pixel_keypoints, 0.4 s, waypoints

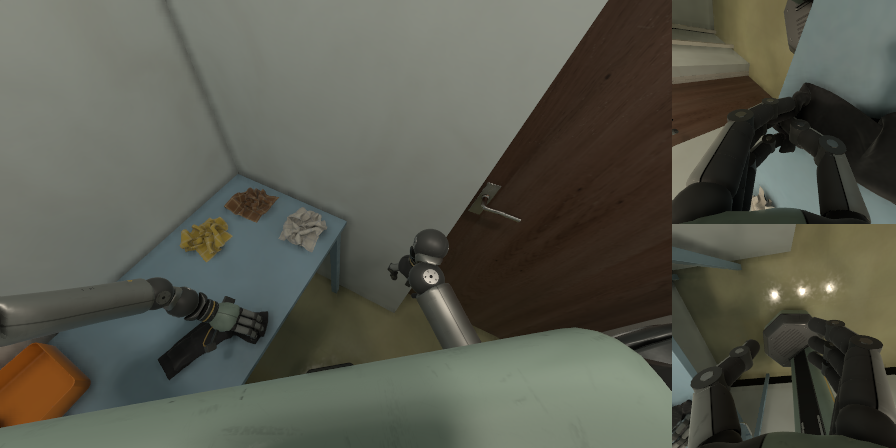R 218 182 757, 0 57 82, 85 43 -29, 57, tips 0 -38 145, 23 36 147, 0 36 147, -23 36 147. L -252 326 769, 65 52 55, -74 28 61, 0, tips 0 5 144, 23 3 144, 0 -12 150, -23 2 144. Base. Head -9 54. Camera 1656, 0 -58 -81

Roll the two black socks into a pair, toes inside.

R579561500556576502581596498t500500500i500501500m500500500r500500500 L379637531415653514417653512t500490495i500500500m500516493r500500500 B500500500
